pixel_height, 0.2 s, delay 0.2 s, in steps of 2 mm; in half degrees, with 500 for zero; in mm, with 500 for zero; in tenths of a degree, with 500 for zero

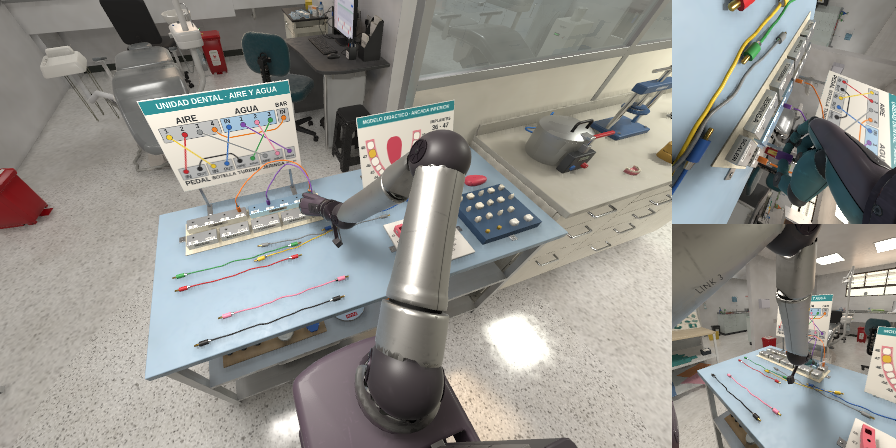R -78 693 678, 4 48 87, -100 7 0, 1, tips 18 36 105, 18 58 107, 6 45 63, -10 43 56, -22 42 50. Base. Camera 1607, 0 77 64, 100 0 0

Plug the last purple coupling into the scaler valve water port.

R314198443511504513499t502513493i503487492m500499500r500500500l500499501
